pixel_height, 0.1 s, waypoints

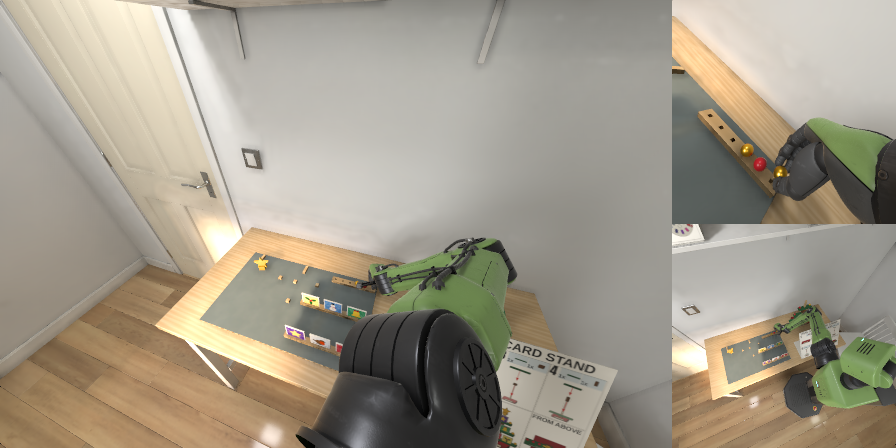R 147 744 547, 1 99 10, 5 -10 99, 14, tips 15 33 124, 24 62 125, 6 61 125, -10 43 56. Base. Head -60 39. Camera 799, 0 63 78, 100 0 0

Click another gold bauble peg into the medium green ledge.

R373280075499500500487t501511497i499495498m500495498r500499501 E500500
